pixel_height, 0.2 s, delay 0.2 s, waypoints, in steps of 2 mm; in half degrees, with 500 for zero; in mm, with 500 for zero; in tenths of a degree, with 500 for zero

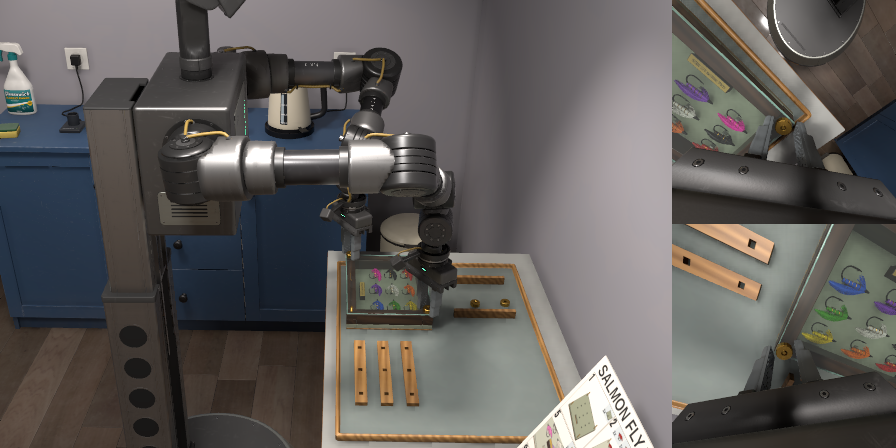R 216 967 1383, 0 100 0, -58 0 81, 30. L 50 966 1614, 1 100 -1, -54 1 84, 29. Base. Camera 1850, 1 48 88, 100 -1 0

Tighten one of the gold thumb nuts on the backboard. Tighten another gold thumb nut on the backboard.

R427306441500391500500 L350251442500390500500 B500500500
